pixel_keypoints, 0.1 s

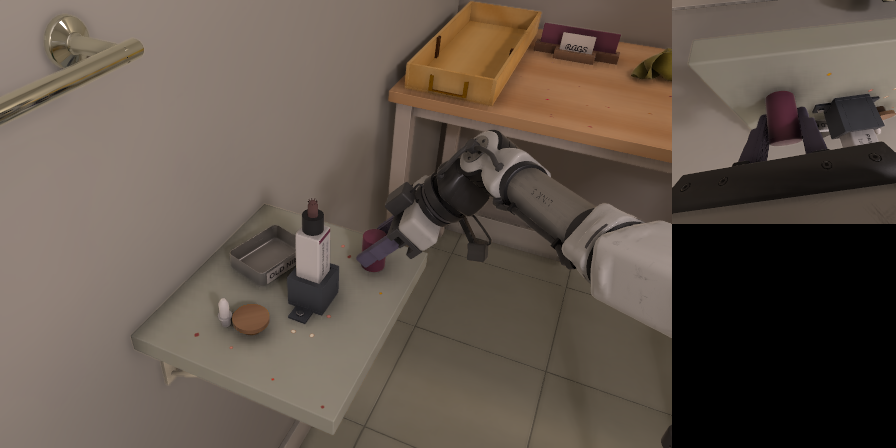R 50 35 858, -64 48 60, -28 58 -77, 34. Camera 571, 2 -80 -60

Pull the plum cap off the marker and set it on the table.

R594476502539516508528559496
